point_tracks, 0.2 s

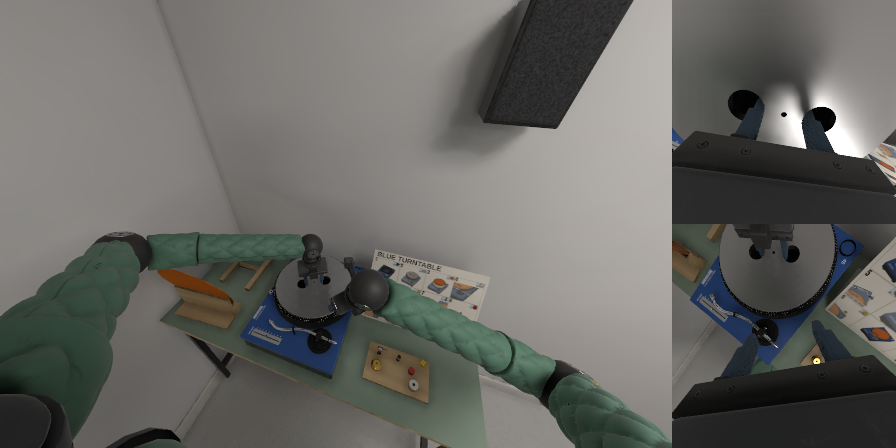R 22 233 675, -24 43 87, 86 -32 40, 75. L -90 240 924, 0 78 63, 98 -12 15, 50. Base. Head 9 39. Camera 923, 0 -78 -63
0: (355.0, 294.4, 0.570)
1: (328.6, 307.9, 0.656)
2: (355.3, 293.3, 0.694)
10: (311.2, 261.8, 0.848)
11: (321.5, 279.9, 0.929)
12: (304.6, 282.5, 0.919)
base: (0.000, 0.000, 0.000)
head: (0.160, 0.674)

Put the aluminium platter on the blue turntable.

0: (354.9, 294.4, 0.570)
1: (328.6, 307.9, 0.656)
2: (355.3, 293.4, 0.693)
10: (311.2, 261.5, 0.850)
11: (320.2, 280.0, 0.930)
12: (305.8, 282.2, 0.921)
head: (0.158, 0.674)
